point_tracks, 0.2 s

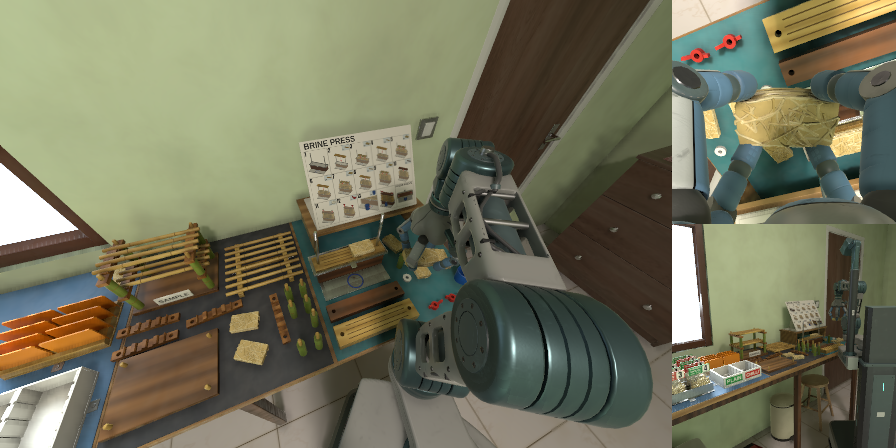R 217 78 564, 0 71 70, -72 -49 50, 64, tips 0 -42 158, 42 0 158, 0 41 158, -42 0 158. Base. Head 25 45. Camera 708, 0 -71 -71
0: (436.2, 219.6, 0.480)
1: (437.0, 263.7, 0.543)
2: (406.6, 245.2, 0.585)
3: (0.000, -0.042, 0.158)
4: (0.042, 0.000, 0.158)
5: (0.000, 0.041, 0.158)
6: (-0.042, 0.000, 0.158)
base: (0.000, 0.000, 0.000)
head: (0.437, 0.784)

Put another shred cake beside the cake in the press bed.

0: (406.6, 212.4, 0.498)
1: (408.8, 253.1, 0.567)
2: (384.3, 241.0, 0.596)
3: (0.000, -0.039, 0.157)
4: (0.037, 0.000, 0.157)
5: (0.000, 0.037, 0.157)
6: (-0.038, 0.000, 0.158)
